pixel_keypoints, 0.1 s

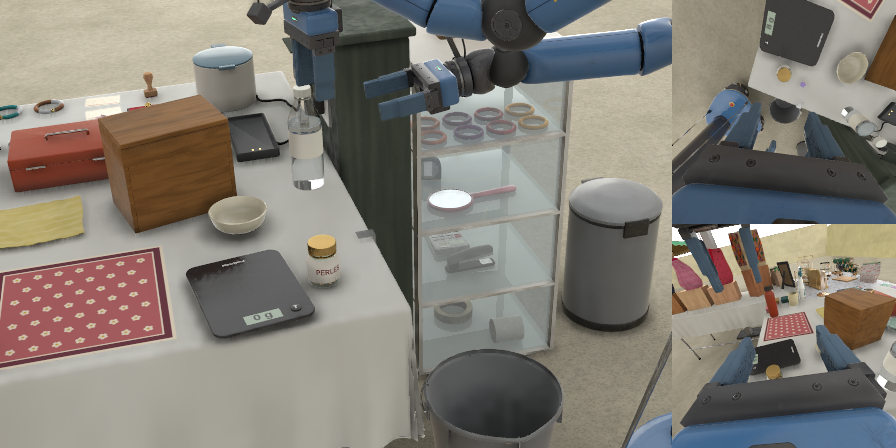R 71 -205 1587, -96 27 -10, -23 -48 85, 86. L -33 -213 1471, 5 87 50, -44 -43 79, 62. Camera 899, -5 -87 -50

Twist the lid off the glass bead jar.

R610306508 L474201508468301508490326508
